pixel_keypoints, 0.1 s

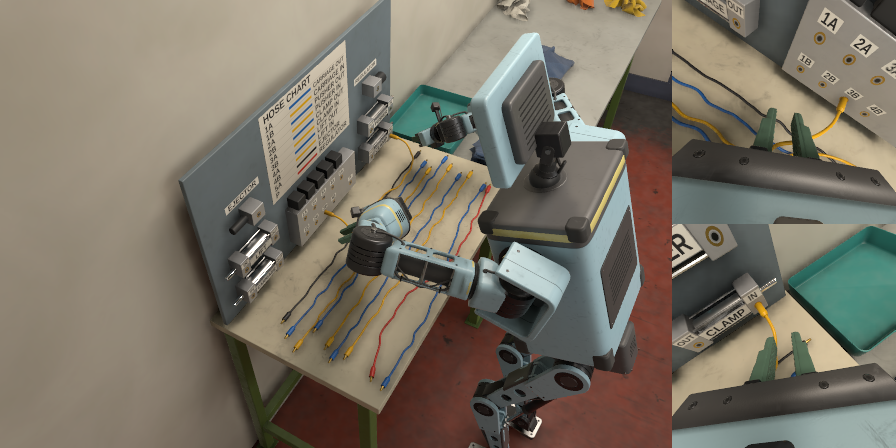R 285 -297 2166, -39 0 92, 84 -41 35, 22. L 24 36 1881, -69 32 65, 18 -79 58, 22. Base. Camera 1489, -6 -69 -72

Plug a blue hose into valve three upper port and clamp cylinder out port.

R598366495577373499588369497 L531505497501521492501539491
